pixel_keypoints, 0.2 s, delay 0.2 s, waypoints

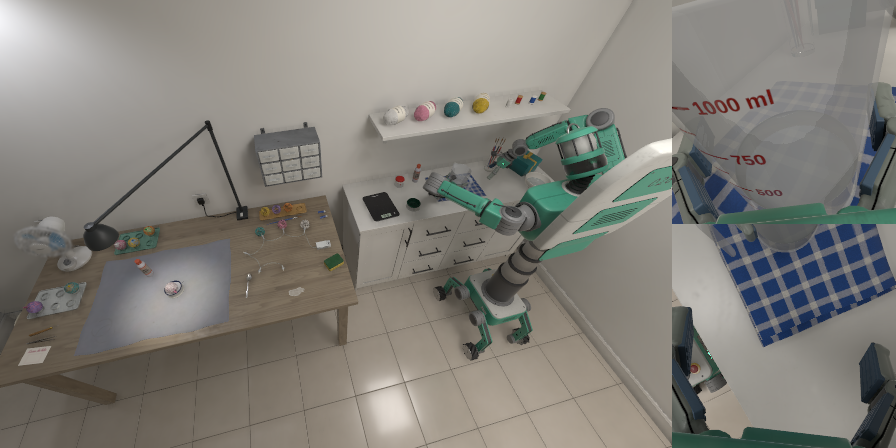R 940 -314 1771, -39 52 76, 42 -64 65, 116. L 791 -291 1862, 77 -44 45, 63 58 -51, 109. Base. Camera 1316, -1 -65 -76

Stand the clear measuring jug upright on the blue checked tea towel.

R667403500650431500651414500 L609442500630440497611423503 B500500500
